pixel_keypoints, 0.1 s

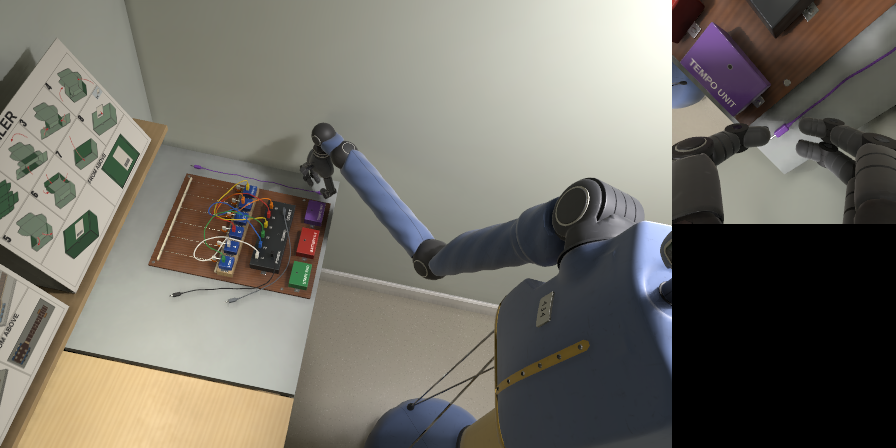R -62 -127 1900, -9 58 81, -60 -68 43, 31, tips 0 -27 158, 15 26 160, -15 26 160. Base. Camera 1557, 12 -54 -83

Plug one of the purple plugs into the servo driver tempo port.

R484412503486453503478439503t500500500i500500500m500500500 B500500500
